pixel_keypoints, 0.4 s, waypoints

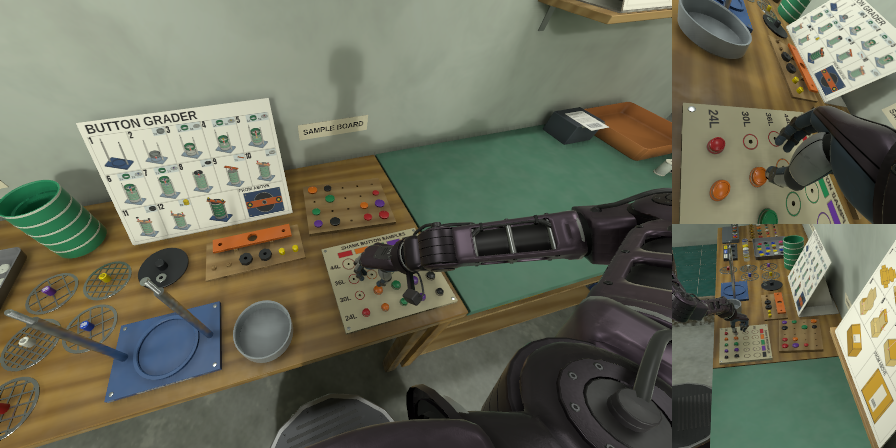R 79 122 596, 0 63 78, -86 -39 32, 27, tips 13 20 104, 20 59 105, 5 60 105, -8 34 56, -18 33 50. Base. Head -20 51. Camera 581, 0 -63 -78

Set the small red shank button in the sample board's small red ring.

R544462627542520605532505611t500500500i500500500m500501500r500500500l501500499 B500500500 E501500
